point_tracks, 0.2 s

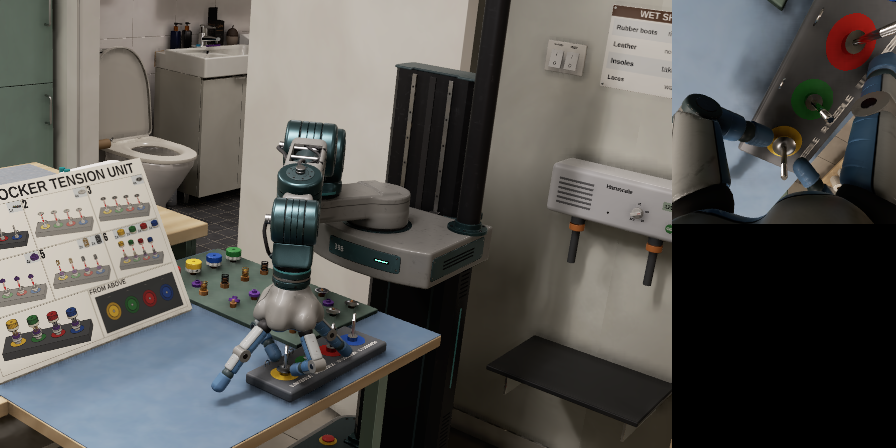R -82 243 1517, -8 95 31, 62 29 -73, 38, tips 0 -28 127, 124 0 138, 0 28 127, -124 0 138. Base. Camera 722, 9 -95 -31
0: (288.5, 305.5, 1.480)
1: (273.6, 367.1, 1.538)
2: (294.3, 381.6, 1.495)
3: (0.000, -0.028, 0.127)
4: (0.124, 0.000, 0.138)
5: (0.000, 0.028, 0.127)
6: (-0.124, 0.000, 0.138)
base: (0.000, 0.000, 0.000)

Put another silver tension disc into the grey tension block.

0: (288.8, 302.3, 1.478)
1: (273.8, 364.1, 1.536)
2: (294.5, 378.6, 1.494)
3: (0.000, -0.029, 0.127)
base: (0.000, 0.000, -0.001)
